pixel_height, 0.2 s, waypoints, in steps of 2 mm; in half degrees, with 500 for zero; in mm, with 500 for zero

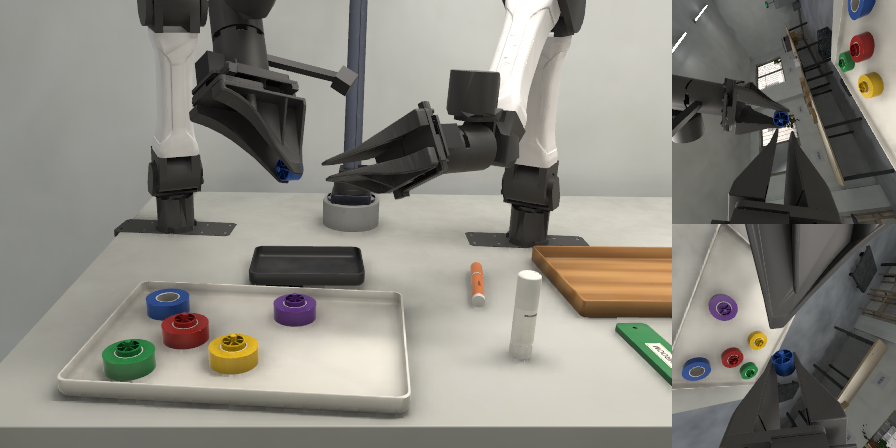R -47 154 661, 16 82 -54, 60 -52 -61, 24. L 1 163 694, -81 -5 -58, 26 86 -45, 15. Camera 1152, 1 31 95, 100 -2 0

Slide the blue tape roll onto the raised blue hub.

R298165499501511494490 L330169494500501500499
